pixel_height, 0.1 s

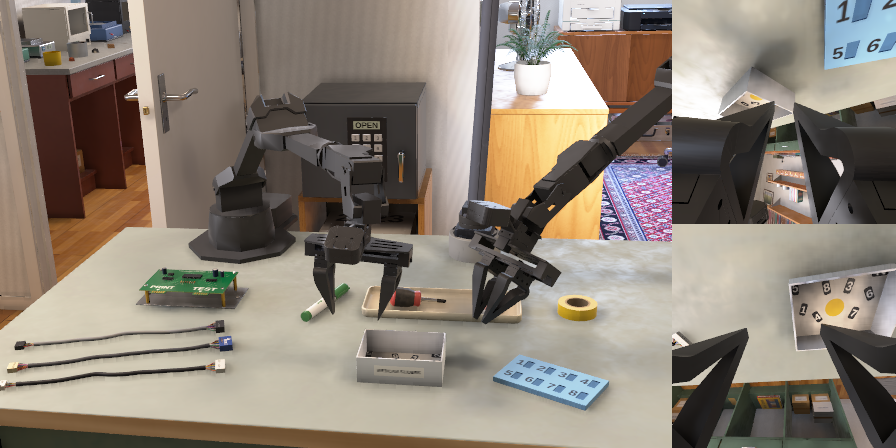R 11 516 1118, -8 99 -8, 97 5 -25, 66. L 191 521 1107, -54 78 -32, 52 1 -85, 17. Camera 603, -1 32 95, 100 3 0

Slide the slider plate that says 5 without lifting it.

R357314082500500500500 L479319072499503501500
